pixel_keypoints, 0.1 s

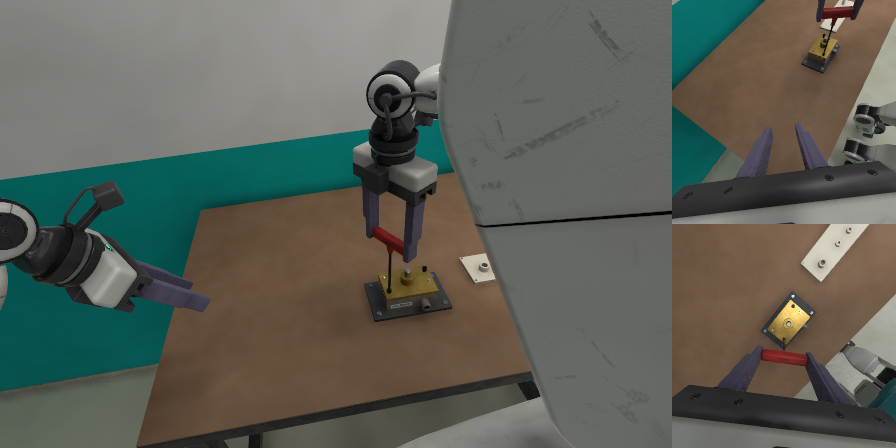R 95 30 612, 7 79 61, 64 44 -63, 77. L -227 110 550, 43 40 81, 74 36 -57, 42. Base. Camera 586, -8 -79 -61

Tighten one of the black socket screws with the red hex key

R555432497541501499566544495 L285570500 B500500500
